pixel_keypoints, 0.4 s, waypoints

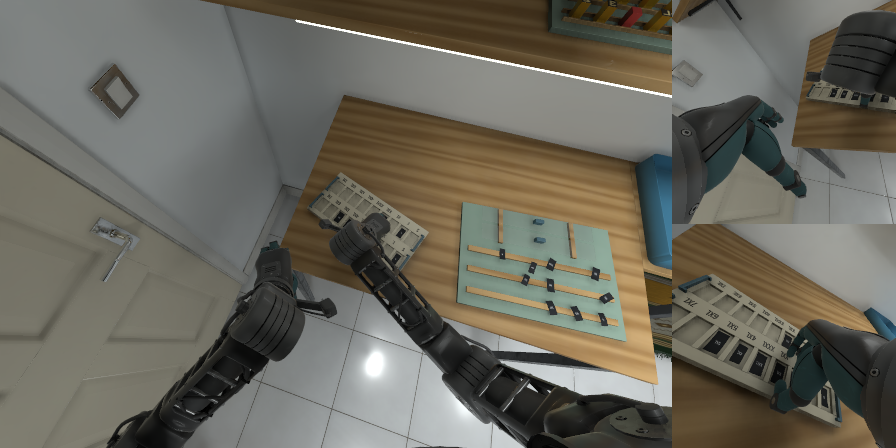R 91 34 782, -1 39 92, 68 -68 29, 27, tips 16 18 107, 16 75 108, 7 44 65, -10 42 57. L -101 113 580, 0 40 92, 27 88 -39, 96, tips 15 12 123, 21 -106 124, 4 -106 125, -13 -107 122. Base. Head -15 66. Camera 756, 0 -40 -92

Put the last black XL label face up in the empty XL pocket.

R561489440543523449557505452t500499500i500501500m500500508r500499508 L441555500 B500500500
